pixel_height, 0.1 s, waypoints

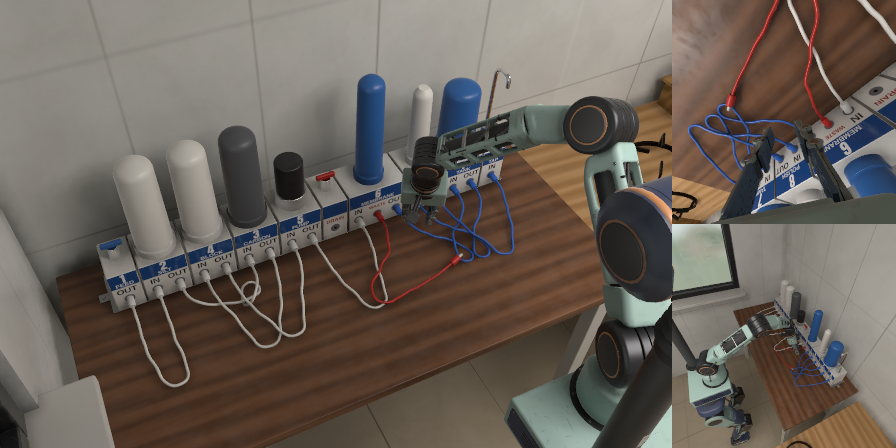R 184 1181 1107, 2 94 33, -99 -1 10, 37. Base. Camera 1298, -1 74 68, 100 1 0

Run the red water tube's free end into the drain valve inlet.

R441228111498546499500 B500499500
